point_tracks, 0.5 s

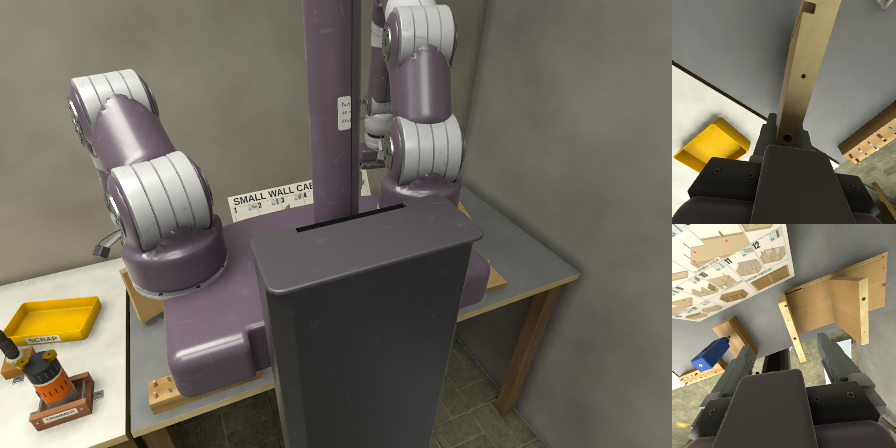R 105 -86 1056, 2 82 57, 99 -11 13, 90. L -476 126 1070, 2 82 57, 75 37 -55, 22. Base. Camera 1659, -2 -82 -57
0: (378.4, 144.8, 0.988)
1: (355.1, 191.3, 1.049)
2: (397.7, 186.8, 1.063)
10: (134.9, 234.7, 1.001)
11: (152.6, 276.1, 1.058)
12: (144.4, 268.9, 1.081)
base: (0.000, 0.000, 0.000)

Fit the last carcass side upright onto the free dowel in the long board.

0: (378.6, 144.8, 0.987)
1: (355.3, 191.3, 1.048)
2: (397.9, 186.8, 1.063)
10: (132.2, 226.5, 0.987)
11: (148.3, 267.1, 1.050)
12: (144.3, 263.7, 1.062)
